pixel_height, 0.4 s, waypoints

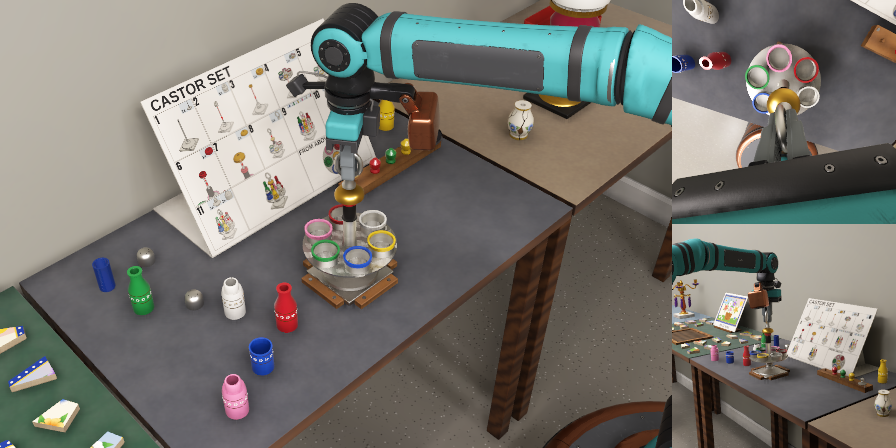R 6 776 1013, 0 100 0, 21 0 98, 8. Camera 1009, -1 66 75, 100 2 0

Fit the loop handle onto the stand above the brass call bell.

R349169231500500500540
